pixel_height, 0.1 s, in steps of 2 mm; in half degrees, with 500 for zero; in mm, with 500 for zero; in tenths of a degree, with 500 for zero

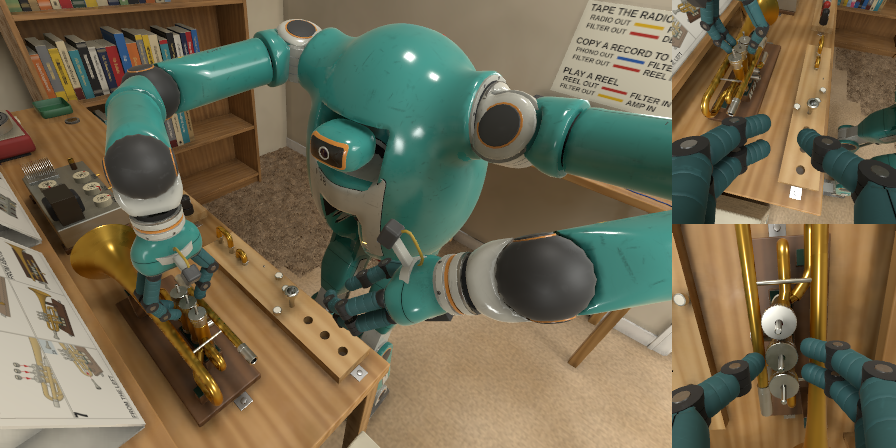R -207 452 355, -1 100 1, -70 0 -71, 28, tips 0 -24 146, 12 21 146, -12 22 147. L 35 363 304, -63 64 43, 55 -1 83, 21, tips 0 19 146, 12 -19 147, -12 -18 146. Base. Camera 1397, 4 63 77, 100 -6 0

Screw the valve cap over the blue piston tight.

R184284473500500500498t500501499i500500500m500499500 L346292517500500500501t500500500i500500500m500500500 B500500500
